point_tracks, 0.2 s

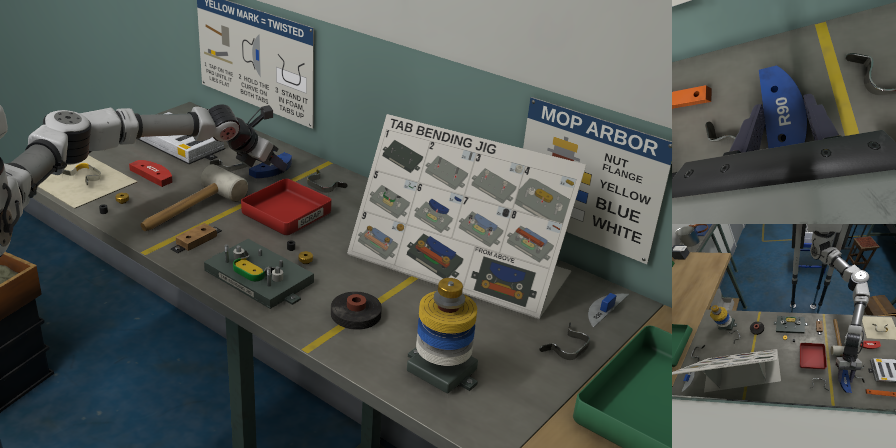R -152 -151 2175, 46 34 82, 75 35 -56, 49. Base. Camera 1816, 2 -86 -52
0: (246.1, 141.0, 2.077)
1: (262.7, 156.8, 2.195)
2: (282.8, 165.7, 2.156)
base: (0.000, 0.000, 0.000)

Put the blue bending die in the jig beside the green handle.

0: (246.2, 141.1, 2.077)
1: (264.2, 157.5, 2.192)
2: (281.4, 165.1, 2.159)
